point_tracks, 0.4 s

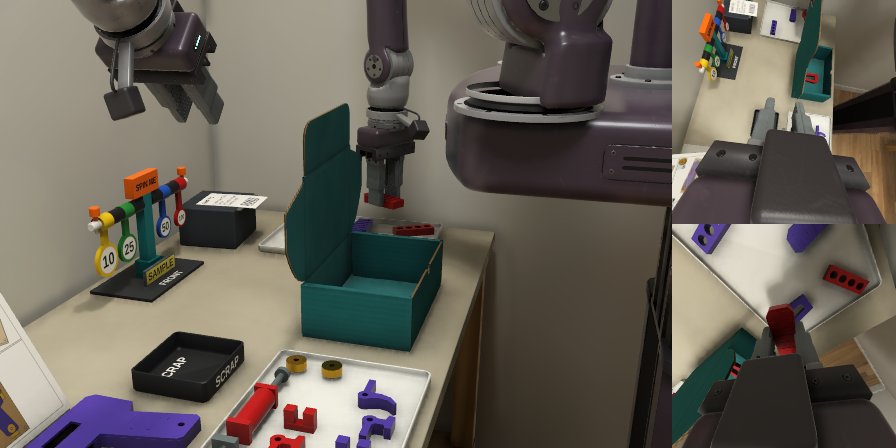R 84 -48 1259, -1 95 32, 73 -21 64, 31. L -148 -125 774, 23 43 87, 95 9 -30, 27. Base. Camera 1276, 0 -95 -31
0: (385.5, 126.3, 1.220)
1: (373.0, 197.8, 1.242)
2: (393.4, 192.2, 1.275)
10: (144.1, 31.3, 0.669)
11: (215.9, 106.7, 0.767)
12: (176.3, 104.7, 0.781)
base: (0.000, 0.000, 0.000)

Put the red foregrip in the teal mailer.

0: (397.9, 130.2, 1.132)
1: (392.4, 205.7, 1.161)
2: (398.0, 202.7, 1.177)
10: (144.3, 31.3, 0.669)
11: (216.0, 106.6, 0.767)
12: (176.5, 104.7, 0.781)
